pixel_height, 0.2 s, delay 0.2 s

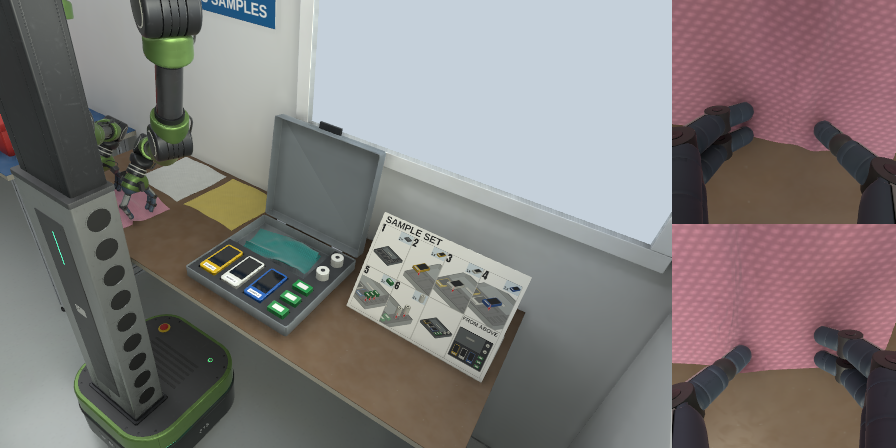R -608 958 1309, 0 100 0, 59 0 81, 54, tips 0 -37 145, 12 34 147, -12 33 147. L -765 958 1424, 0 100 0, -58 0 -81, 51, tips 0 35 146, 12 -34 147, -12 -34 147. Base. Camera 982, 5 59 81, 100 -9 0

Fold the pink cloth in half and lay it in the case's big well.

R140210023500500500501t500500500i500500500m500500500 L107189024500500500501t500500500i500500500m500500500 B500500500
